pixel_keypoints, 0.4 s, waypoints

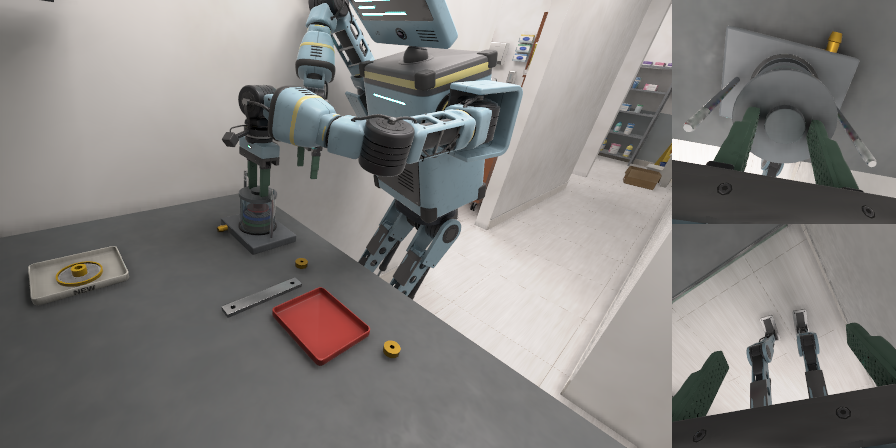R -93 -178 1067, -12 88 46, -42 -46 78, 110. L -197 -92 843, -12 88 45, -66 -41 63, 45. Base. Camera 461, 12 -88 -46

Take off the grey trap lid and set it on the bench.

R473360500 L423373499418439492427448507
